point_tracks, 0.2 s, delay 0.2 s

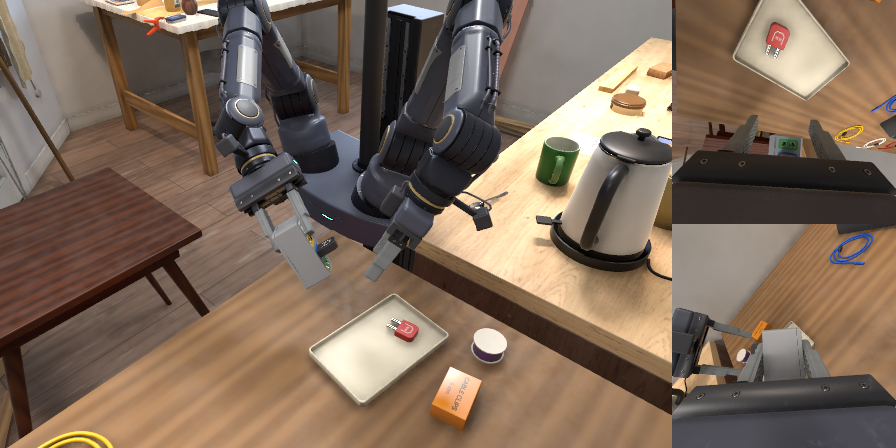R -68 18 751, 43 84 -32, -85 50 16, 45. L 65 55 750, -49 73 47, -24 41 -88, 69. Camera 641, 0 -80 -60
0: (261.5, 172.1, 0.790)
1: (308.9, 224.5, 0.746)
2: (273.7, 245.1, 0.756)
10: (421.5, 199.8, 0.694)
11: (372.3, 272.9, 0.711)
12: (381.7, 245.7, 0.789)

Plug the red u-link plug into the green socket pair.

0: (261.4, 171.7, 0.790)
1: (306.1, 225.5, 0.747)
2: (276.3, 243.0, 0.755)
10: (465.7, 254.6, 0.679)
11: (404.4, 306.6, 0.732)
12: (419.5, 280.4, 0.784)
